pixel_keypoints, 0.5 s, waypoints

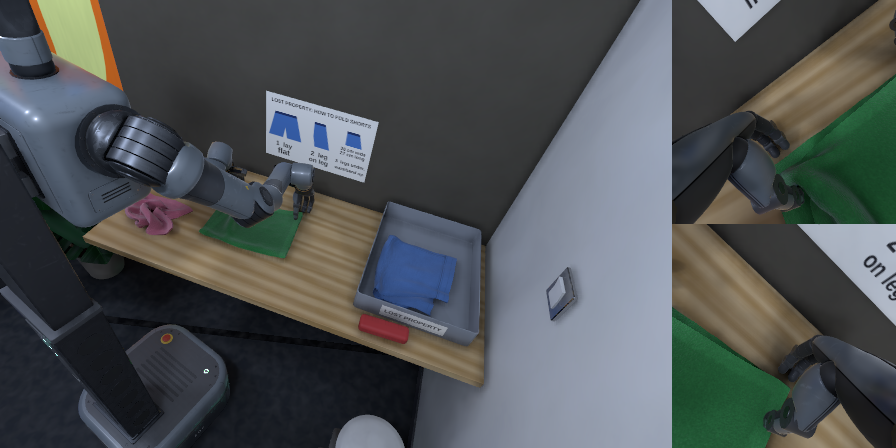R -142 -46 1371, -19 86 47, 18 -44 88, 53, tips 17 11 123, 27 82 125, 6 80 125, -16 80 121. L -389 -108 1375, -19 85 49, -18 46 -87, 53, tips 17 -11 123, 27 -81 124, 6 -80 124, -16 -80 121. Base. Camera 954, 14 -71 -69

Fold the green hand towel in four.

R467435495460482499465473492t500501500i500499500m500501500r500500500 L400410495395458499401449492t500498500i500500500m500499500r500499500 B500500500
